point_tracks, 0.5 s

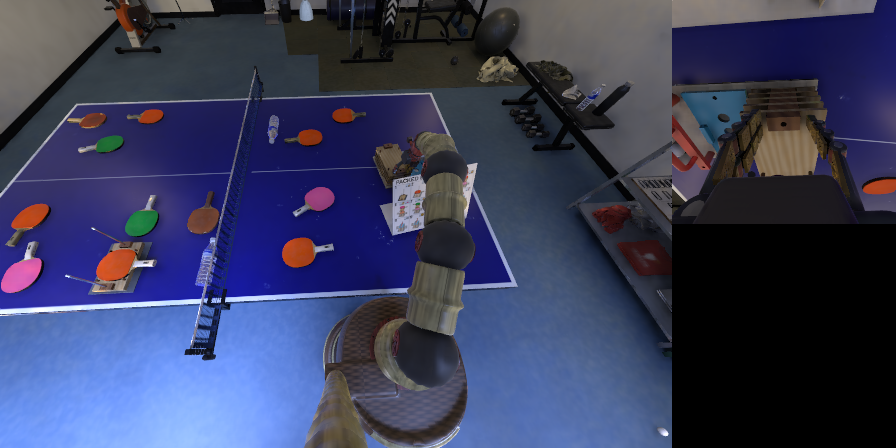R 357 -294 1219, -7 20 98, -97 20 -11, 68. Base. Head -3 60. Camera 1038, 0 -49 -87
0: (409.2, 158.2, 1.102)
1: (408.1, 167.5, 1.224)
2: (392.9, 170.3, 1.214)
base: (0.000, 0.000, 0.000)
head: (-0.050, 1.052)

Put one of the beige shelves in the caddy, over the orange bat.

0: (409.2, 158.3, 1.102)
1: (403.6, 168.3, 1.221)
2: (397.5, 169.4, 1.217)
